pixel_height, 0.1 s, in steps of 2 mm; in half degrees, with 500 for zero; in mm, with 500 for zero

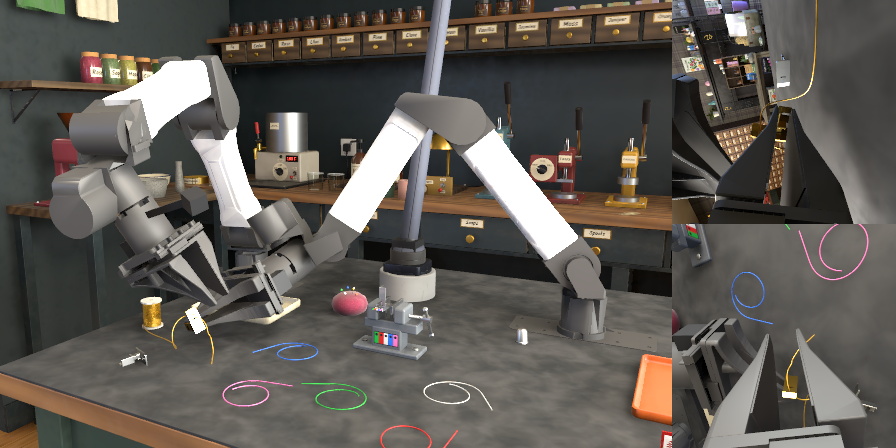R -153 220 725, 51 86 4, -47 31 -83, 22. L -200 286 800, -61 30 -73, 40 92 5, 10. Camera 1179, 0 18 98, 100 0 0

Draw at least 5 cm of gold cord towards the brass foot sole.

R213287483498501498500 L193321447500500500490
